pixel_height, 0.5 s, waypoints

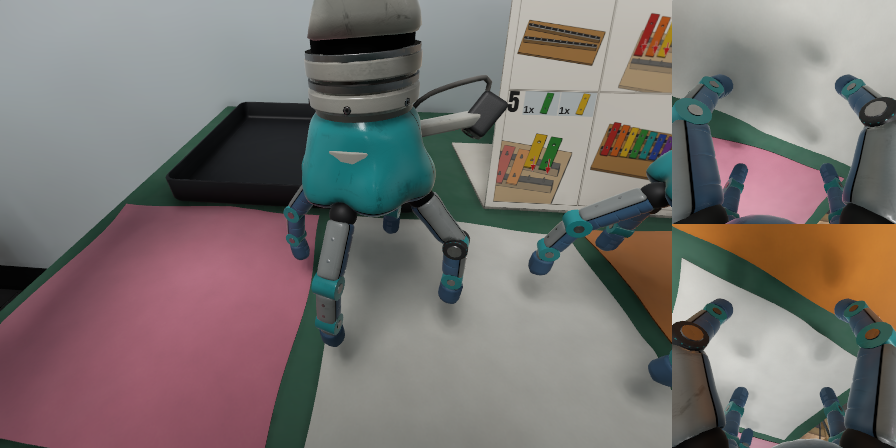R 225 180 136, -8 100 -1, -39 -4 -92, 112, tips 0 -63 123, 63 0 123, 0 63 123, -62 0 123. L 26 181 161, 8 99 -6, 90 -10 -43, 113, tips 0 63 123, 63 0 123, 0 -63 123, -63 0 123. Base. Head 4 40. Camera 226, 0 64 77, 100 0 0

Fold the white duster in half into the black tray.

R626290046498530504501t500500500i500500500m500500500r500500500 L374266045494437498499t500500500i500500499m500500500r500500500 E500501
